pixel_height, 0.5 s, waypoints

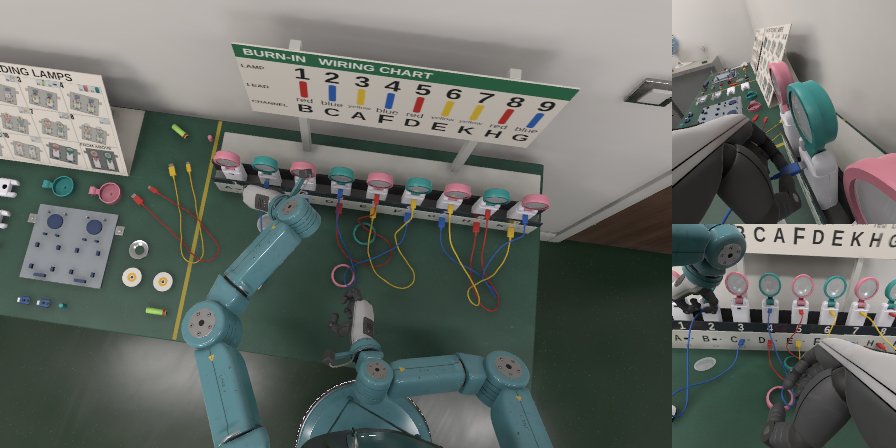R 11 1227 110, -55 79 29, 47 0 88, 12, tips 18 28 107, 18 66 108, 7 43 74. L -161 1226 393, 5 89 46, 99 0 -10, 0, tips 17 -35 106, 19 -56 108, 7 -45 63. Base. Camera 1357, 1 97 24, 100 -1 0

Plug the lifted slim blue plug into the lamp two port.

R337307130500500500499t500499501i500500500m500500499 L265187131500500500499t503480488i504518488m500500500 B500500500
